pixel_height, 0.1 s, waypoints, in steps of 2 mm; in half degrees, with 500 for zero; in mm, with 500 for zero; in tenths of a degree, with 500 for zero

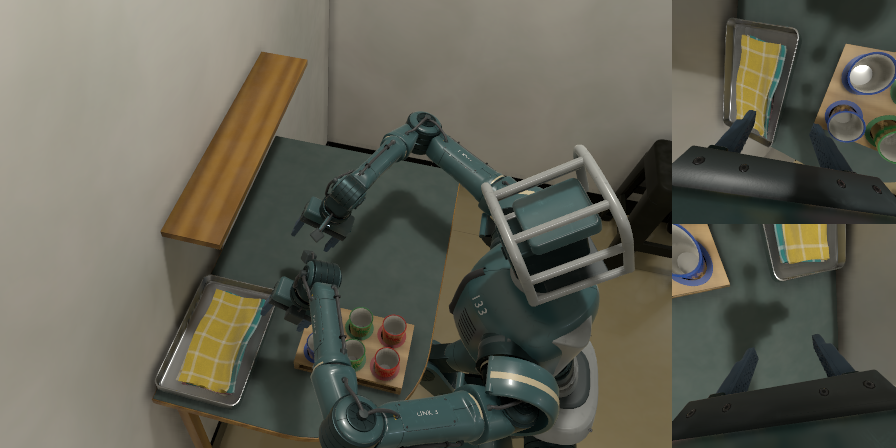R -34 1148 872, -39 92 10, -89 -40 22, 76. L -90 1142 653, -39 91 10, 89 41 -22, 76. Base. Camera 2064, 2 78 62, 100 -2 0

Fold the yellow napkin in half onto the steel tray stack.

R319222463500500499507 L292302466499500494507 B500500500
